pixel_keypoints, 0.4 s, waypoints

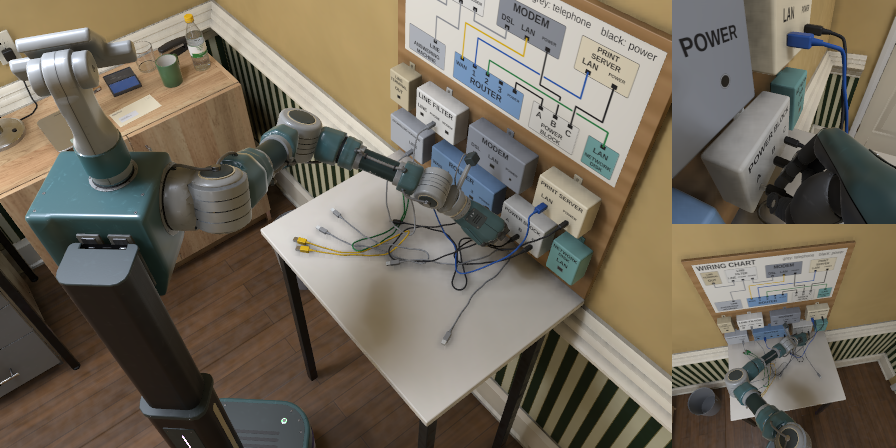R 385 13 1436, 50 23 84, 64 56 -53, 0, tips 17 35 124, 16 55 125, 7 45 63, -10 43 56, -22 42 51. Base. Camera 1248, -8 -64 -76

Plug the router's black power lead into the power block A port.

R639504506656503502665513500t502511496i503489496m500500500r500500500l501499501 B500500500
